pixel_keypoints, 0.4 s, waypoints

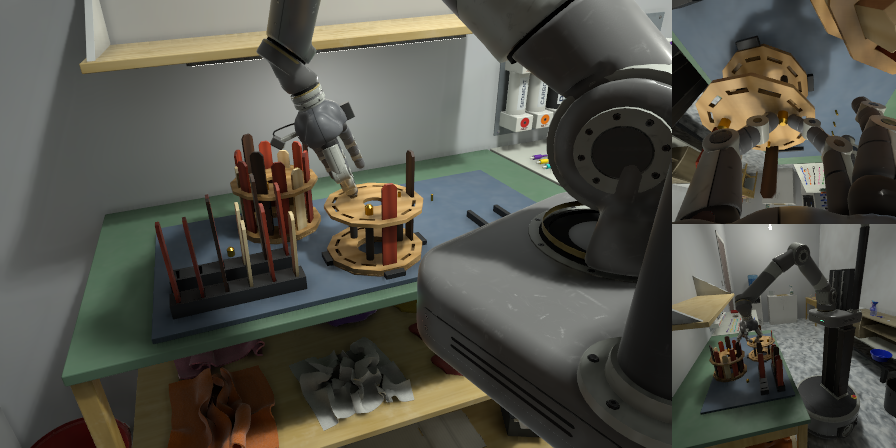R 26 -82 965, 41 80 44, -5 -46 89, 11, tips 0 -20 176, 30 97 175, 0 15 178, -30 97 175. Base. Camera 521, -6 -89 -46

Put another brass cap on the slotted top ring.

R487358499512441502511433497t500499500i500500500m500501500r500500500 B500500500
